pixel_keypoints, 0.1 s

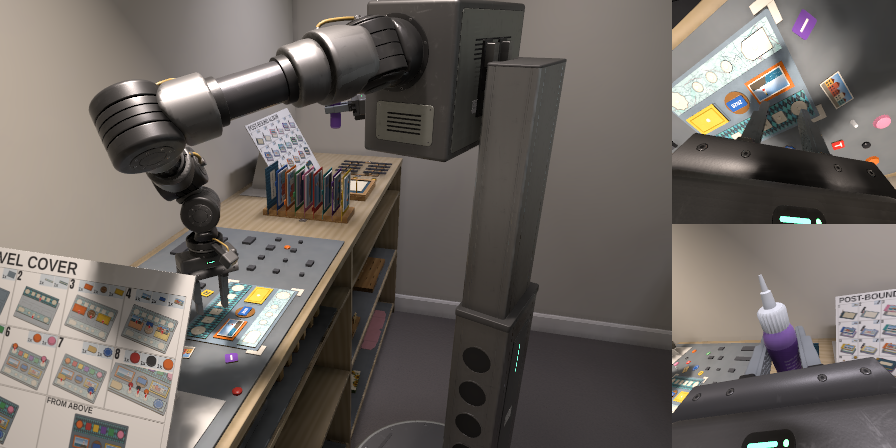R -22 -361 1550, -99 13 7, 1 -38 92, 32. L -254 164 1009, 0 92 38, -85 20 -48, 41. Base. Camera 1467, 0 -93 -38

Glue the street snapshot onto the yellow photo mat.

R530319500492329510492326491 L356547474348638465376618485 B500500500
